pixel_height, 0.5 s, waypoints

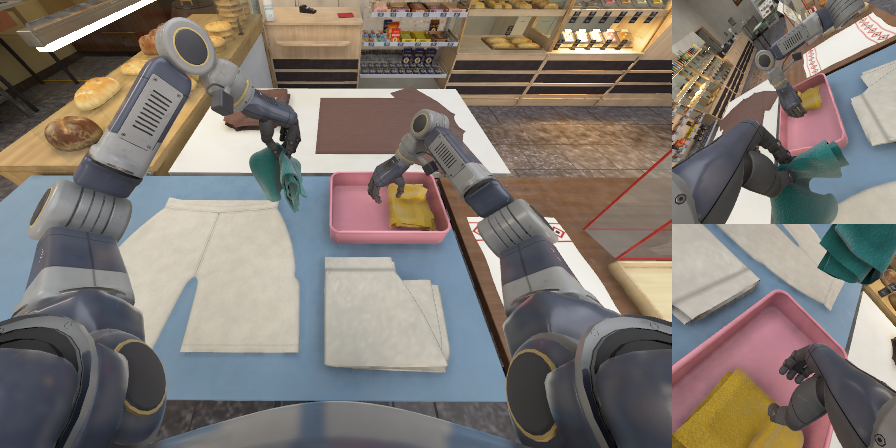R 168 533 487, 24 97 2, -97 24 -10, 46, tips 15 17 124, 21 77 125, 4 77 125, -12 77 121, -28 80 109. L -116 329 438, -1 100 0, -93 0 -38, 4, tips 14 -30 125, 21 -48 125, 9 -51 126, -13 -48 121, -27 -50 109. Base. Head 0 54. Camera 613, 0 81 58, 100 0 0

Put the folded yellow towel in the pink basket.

R399195101501561507501t499500500i500500500m500500500r500500500l501500500 L285152284500500500496t506460482i497521489m496513493r502504498l500500500 B500500500
